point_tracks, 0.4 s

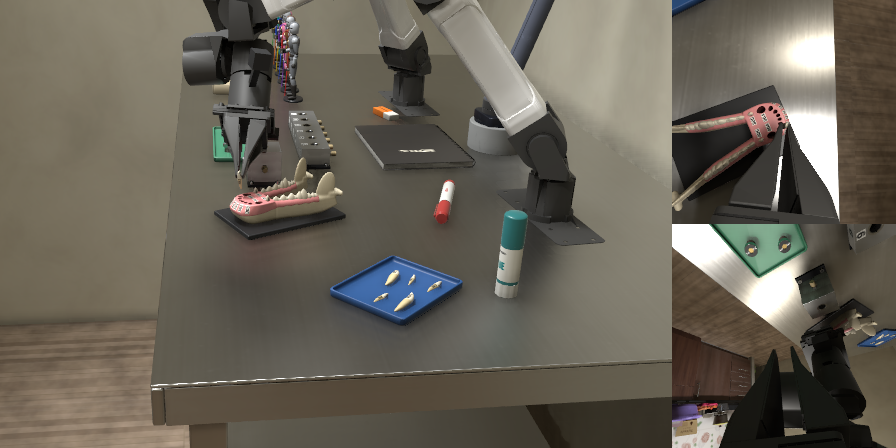R -154 -242 1249, -13 97 -19, 98 10 -16, 15. L -123 -71 1060, -6 96 -26, -100 -7 -5, 5. Camera 425, 4 -92 -39
0: (245.4, -9.4, 1.272)
1: (222.2, 62.5, 1.252)
2: (244.3, 64.2, 1.246)
10: (247.3, 81.7, 1.091)
11: (229.7, 167.1, 1.059)
12: (249.1, 168.5, 1.060)

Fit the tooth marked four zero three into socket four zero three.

0: (245.4, -9.3, 1.272)
1: (222.3, 62.6, 1.252)
2: (244.3, 64.3, 1.246)
10: (249.8, 88.6, 1.099)
11: (230.6, 172.5, 1.064)
12: (249.0, 174.5, 1.066)
